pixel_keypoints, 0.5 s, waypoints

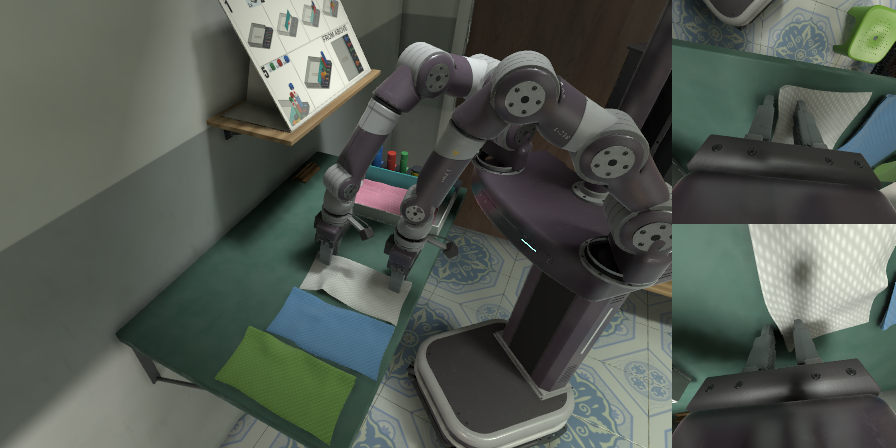R -17 77 989, -13 75 65, -46 53 -71, 29. L 145 133 919, -8 77 63, -47 53 -71, 30. Base. Camera 704, -1 -77 -64

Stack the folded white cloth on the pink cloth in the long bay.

R496494495496539498486559492 L569532494556597497563580492 B500500500
